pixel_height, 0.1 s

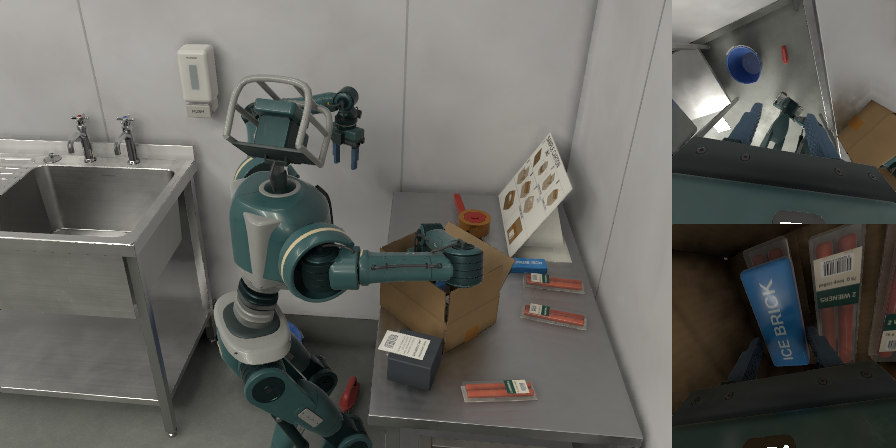R 211 1119 1490, -11 98 16, 56 20 -81, 62. L 11 882 1840, -3 100 0, 77 2 -64, 59. Base. Camera 1174, -1 52 86, 100 2 0

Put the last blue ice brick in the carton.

R419278095500500500500 L344161292 B500500500
